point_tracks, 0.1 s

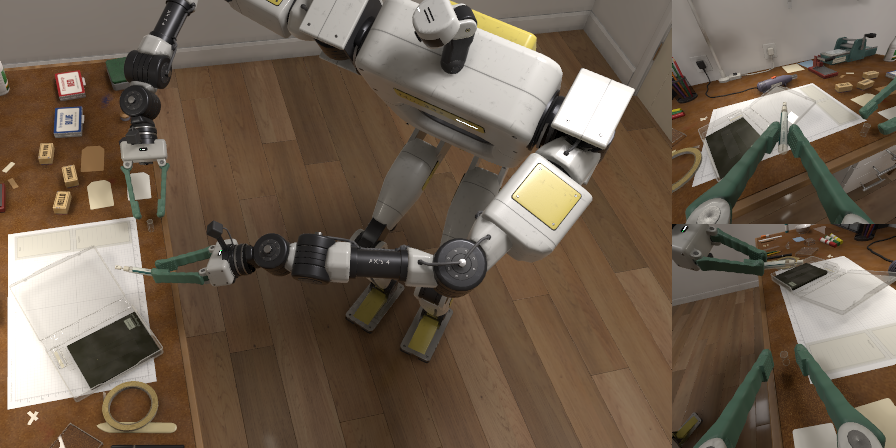R -425 -28 1708, 9 99 -6, -98 8 -17, 34. L -358 97 1540, -96 14 23, 11 -57 81, 11. Camera 1386, 9 -63 -77
0: (143.8, 158.6, 1.715)
1: (160.1, 209.9, 1.713)
2: (135.6, 211.8, 1.703)
10: (214.2, 262.6, 1.512)
11: (162.2, 265.5, 1.552)
12: (157.6, 275.0, 1.527)

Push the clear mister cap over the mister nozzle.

0: (144.6, 166.0, 1.720)
1: (160.7, 217.3, 1.717)
2: (136.2, 219.1, 1.708)
10: (214.2, 262.6, 1.512)
11: (161.4, 267.1, 1.548)
12: (158.4, 273.2, 1.531)
